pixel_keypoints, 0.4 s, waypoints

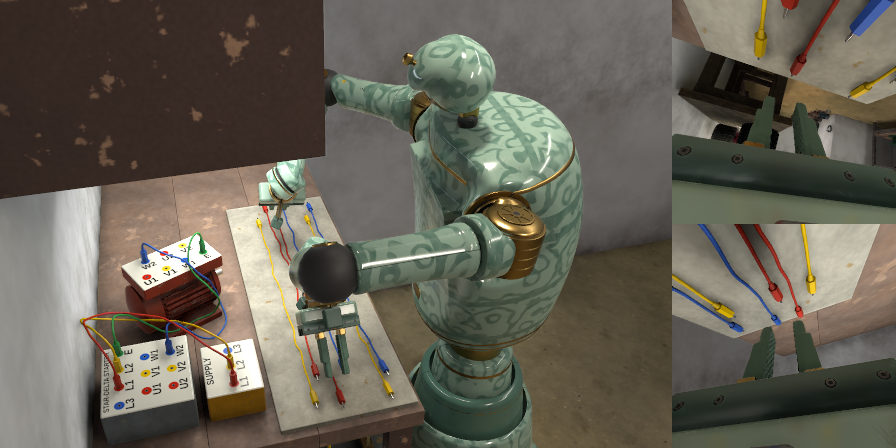R -149 -49 1733, -17 25 95, -98 3 -18, 22. L 1 273 1265, 18 97 -14, 94 -13 31, 22. Base. Camera 1020, 0 -83 -56

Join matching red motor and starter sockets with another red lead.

R447472519451480520433484519 L490639526513727513492733516 B500500500
